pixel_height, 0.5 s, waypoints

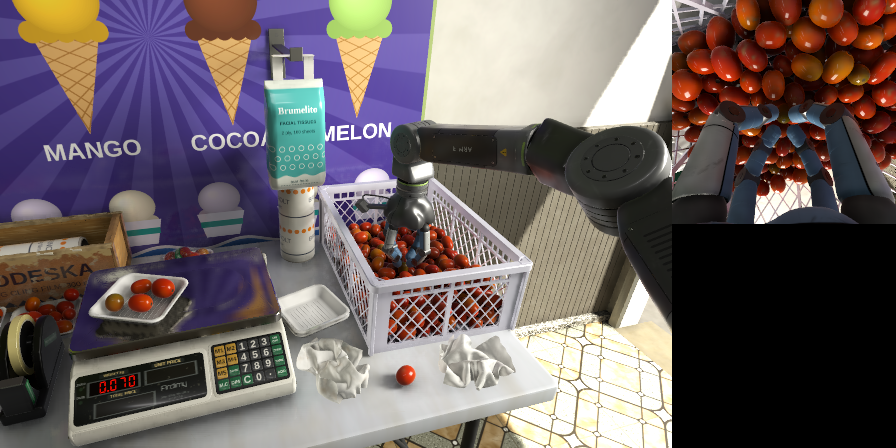R 150 501 788, 0 100 0, 77 0 64, 19, tips 0 -19 145, 17 0 145, 0 16 145, -16 0 145. Camera 581, 1 47 88, 100 -1 0

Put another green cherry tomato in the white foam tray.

R403263066500500500506t500498502i503500502m500505502r496500502
